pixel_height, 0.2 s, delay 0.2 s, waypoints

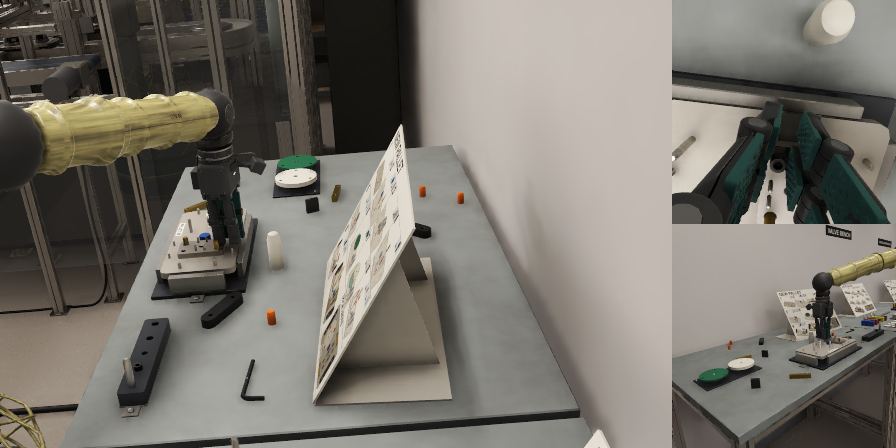R -253 600 1300, 0 100 0, -15 0 -99, 16. Base. Camera 672, -3 42 91, 100 8 0

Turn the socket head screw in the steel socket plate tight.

R227231072500478500500 B500500500
